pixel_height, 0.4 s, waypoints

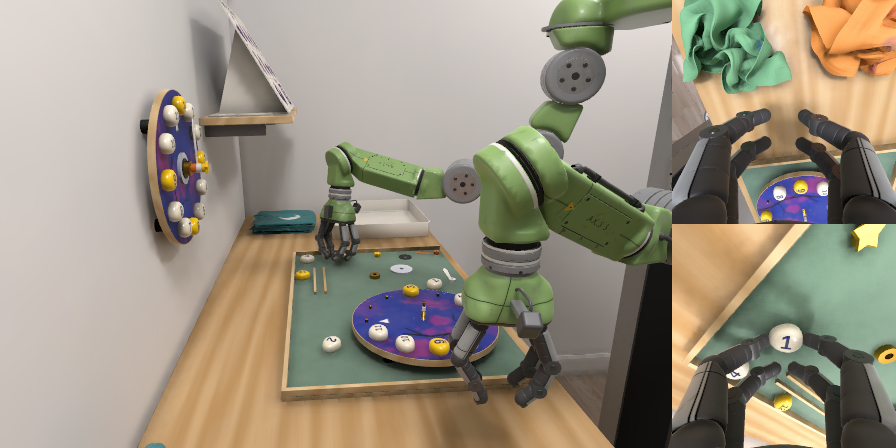R -12 430 1137, -10 99 -13, 79 0 -61, 34, tips 18 -22 147, 18 27 147, -18 12 144, -18 -11 144. L 184 340 458, 0 100 0, -99 0 12, 29, tips 19 23 147, 18 -23 146, -18 -23 146, -18 22 146. Base. Camera 463, -1 29 96, 100 2 0

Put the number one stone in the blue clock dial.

R345259056500423500485t500507498i500489497m500500500r500500500 L498383123500500500499t500499500i500500500m500500500r500500500 B500500500
